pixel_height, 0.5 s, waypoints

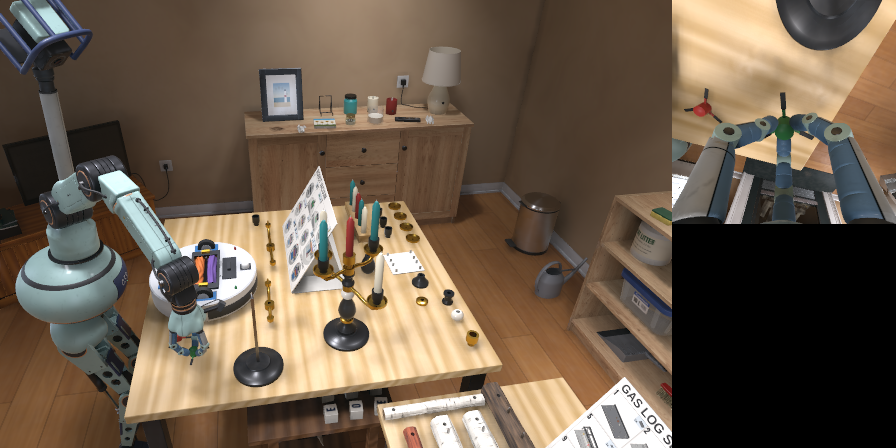R -362 980 923, 0 100 2, -1 2 -100, 17, tips 0 -16 147, 15 7 147, -14 8 146. Base. Camera 1080, 1 53 85, 100 -2 0

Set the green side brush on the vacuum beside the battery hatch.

R221295125504531499485t500506498i487495494m513494494 B500500500
